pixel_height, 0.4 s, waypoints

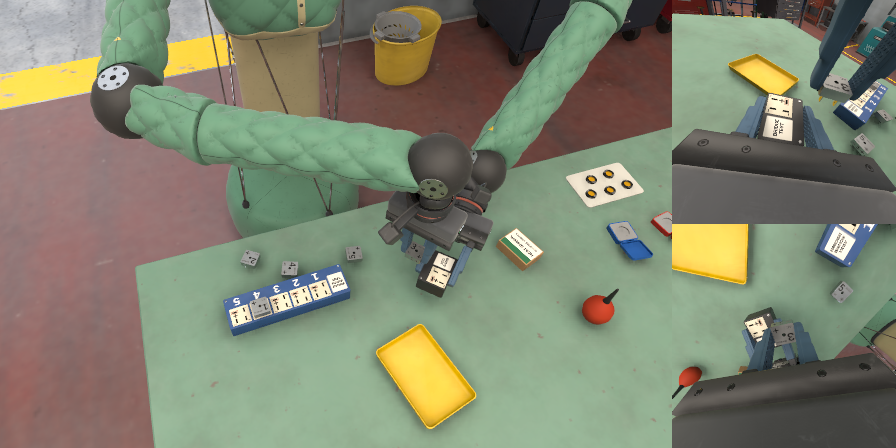R 138 708 448, 0 100 0, -84 0 55, 28. L 179 763 436, -44 33 -84, -89 -1 46, 50. Camera 830, 0 82 58, 100 0 0

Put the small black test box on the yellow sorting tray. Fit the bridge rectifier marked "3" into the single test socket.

R415264153499537500472 L423283086500462500490
